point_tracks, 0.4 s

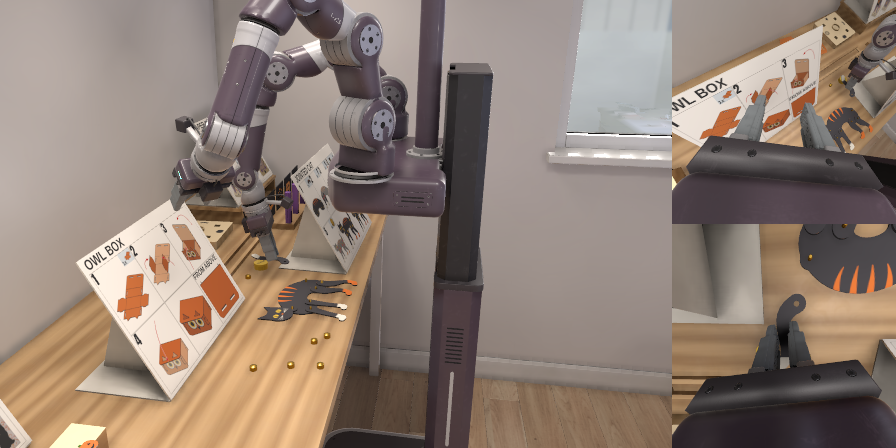R -171 80 1629, 27 91 32, -3 34 -94, 17. L -277 -48 1168, -43 43 79, 81 -20 55, 50. Base. Camera 1478, 0 -94 -33
0: (256.9, 212.0, 1.590)
1: (271.8, 250.4, 1.647)
2: (270.0, 255.8, 1.612)
10: (206.8, 166.4, 1.073)
11: (207.0, 194.8, 1.187)
12: (172.6, 201.2, 1.149)
base: (0.000, 0.000, 0.000)

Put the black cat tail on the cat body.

0: (276.7, 223.3, 1.571)
1: (290.9, 263.2, 1.618)
2: (290.2, 266.2, 1.599)
10: (206.9, 166.3, 1.073)
11: (207.0, 194.7, 1.187)
12: (172.7, 201.1, 1.149)
